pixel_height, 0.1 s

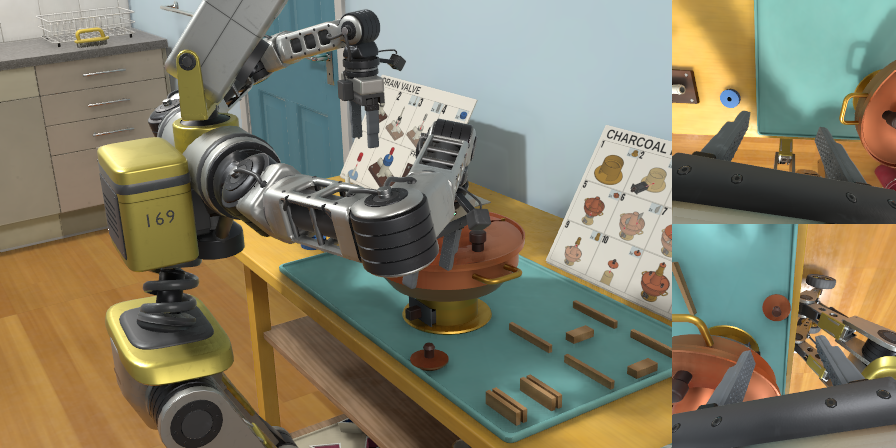R 108 535 1202, -15 98 16, -72 0 -70, 73. L 30 443 1651, 0 100 0, 33 0 -94, 79. Base. Camera 712, -2 35 94, 100 6 0

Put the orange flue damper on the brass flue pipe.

R433301125505510505500 L364135269 B500500500
